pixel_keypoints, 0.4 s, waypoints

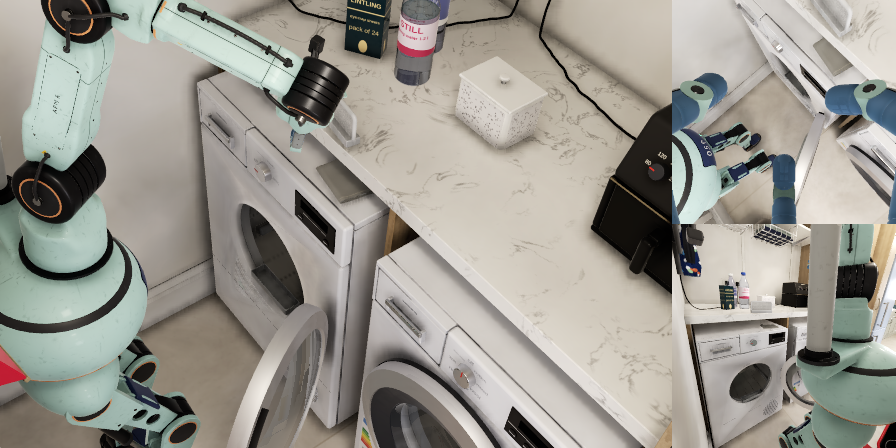R -59 -190 1445, -12 -3 99, 76 64 11, 69, tips 0 -51 147, 34 19 141, -34 19 141. Camera 2201, 4 -67 -74

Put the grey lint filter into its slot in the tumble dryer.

R479286530454305528476341521t500519488i487492492m513492492
